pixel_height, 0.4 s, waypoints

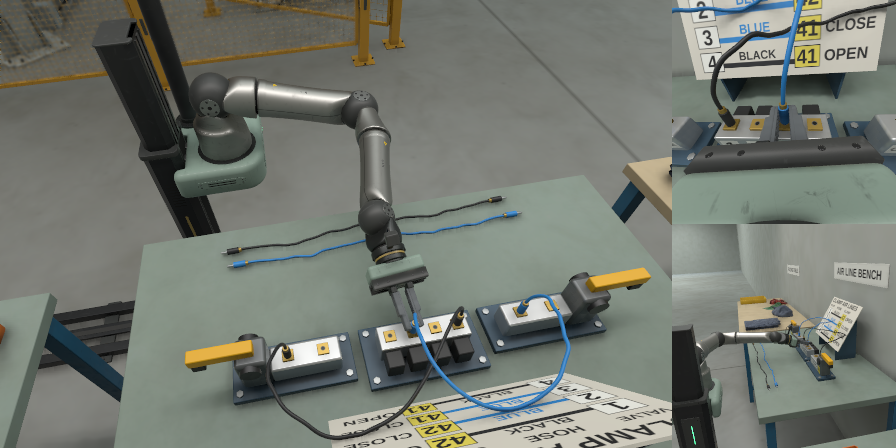R 121 726 363, 26 30 -92, -96 1 -27, 14. Base. Camera 821, -3 76 64, 100 3 0

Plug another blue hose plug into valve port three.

R411325081502500502487 B500500500
